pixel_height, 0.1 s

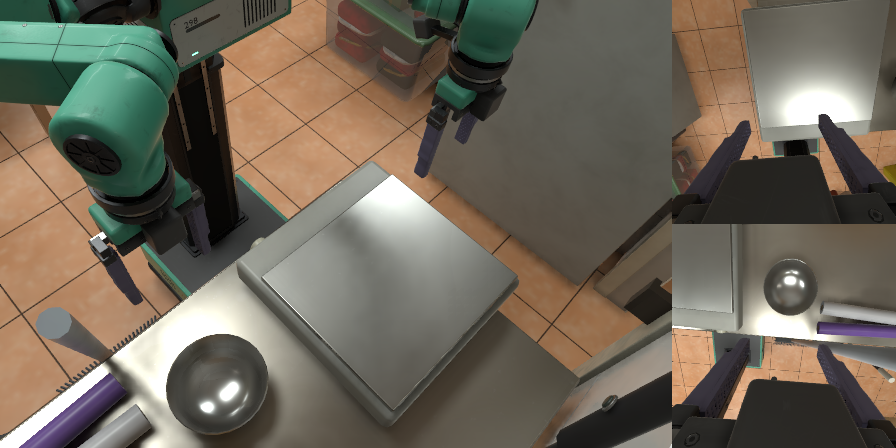R -145 529 273, 0 100 0, -70 0 -71, 80. L 190 540 474, 0 100 0, -70 0 -71, 80. Camera 852, 7 84 54, 100 -8 0

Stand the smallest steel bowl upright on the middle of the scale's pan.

R167267322500500500464 L442149312
